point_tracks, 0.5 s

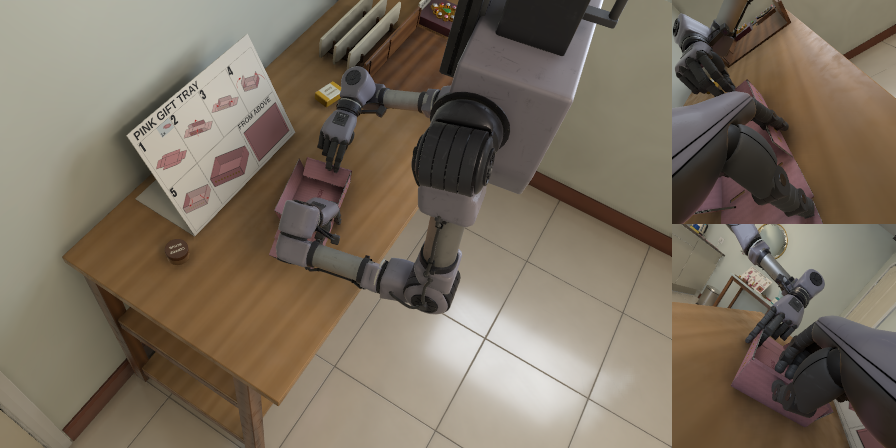R -1 -150 1610, -24 87 43, -26 37 -89, 10, tips 16 38 121, 22 63 123, 5 64 123, -11 40 64, -27 38 57. L -23 24 1528, -1 56 83, -41 75 -52, 89, tips 15 7 124, 25 -96 127, 5 -98 125, -11 -40 65, -27 -38 59. Base. Camera 1292, 7 -56 -82
0: (345.9, 121.1, 1.558)
1: (336.0, 163.2, 1.623)
2: (333.0, 166.5, 1.597)
3: (0.016, 0.038, 0.121)
4: (0.022, 0.063, 0.123)
5: (0.005, 0.064, 0.123)
6: (-0.011, 0.040, 0.064)
7: (-0.027, 0.038, 0.057)
10: (325.4, 204.0, 1.429)
11: (316.3, 250.1, 1.500)
12: (334.8, 216.3, 1.556)
13: (0.015, 0.007, 0.124)
14: (0.025, -0.096, 0.127)
15: (0.005, -0.098, 0.125)
16: (-0.011, -0.040, 0.065)
17: (-0.027, -0.038, 0.059)
base: (0.000, 0.000, 0.000)

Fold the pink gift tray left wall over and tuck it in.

0: (343.0, 133.4, 1.539)
1: (338.5, 165.9, 1.636)
2: (335.1, 172.3, 1.618)
3: (0.016, 0.039, 0.121)
4: (0.022, 0.059, 0.124)
5: (0.005, 0.060, 0.123)
6: (-0.011, 0.041, 0.061)
7: (-0.027, 0.039, 0.055)
10: (325.5, 203.9, 1.431)
11: (316.4, 250.2, 1.501)
12: (335.0, 216.4, 1.558)
13: (0.015, 0.006, 0.124)
14: (0.026, -0.100, 0.125)
15: (0.005, -0.100, 0.125)
17: (-0.027, -0.038, 0.058)
